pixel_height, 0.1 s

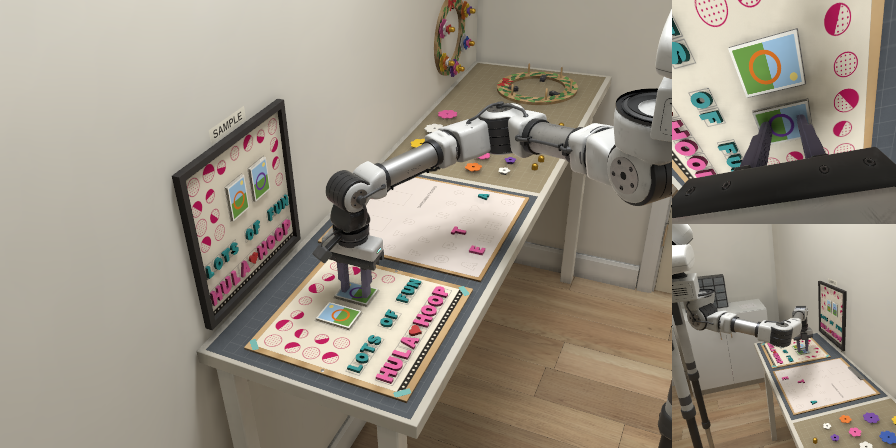R -28 911 1176, 0 100 1, -88 0 47, 36. Base. Camera 929, -4 54 84, 100 7 0

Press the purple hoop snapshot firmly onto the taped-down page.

R355284024500500500500 B500500500
